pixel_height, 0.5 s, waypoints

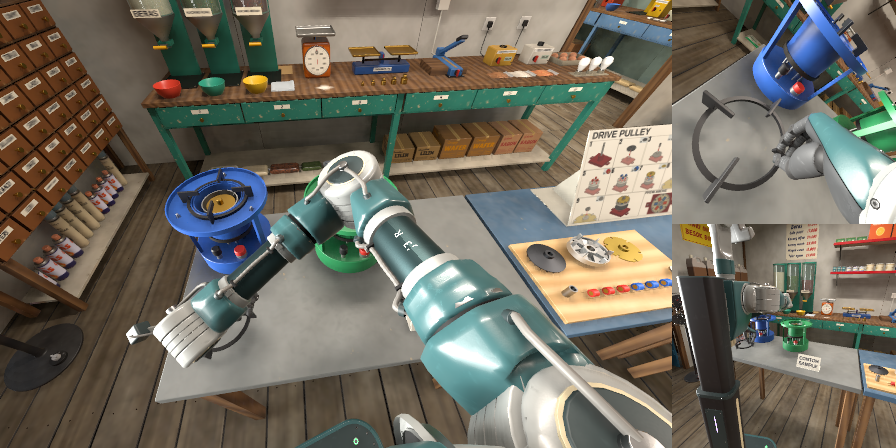R -221 573 236, 7 100 2, -10 -1 99, 0, tips 19 42 124, 21 56 122, 3 55 119, -10 43 112, -21 39 59. Base. Head -23 48. Camera 643, 0 74 67, 100 0 0

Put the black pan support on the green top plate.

R232259252499499500500t501524488i499487494m502491494r500507505l500500500 B500500500
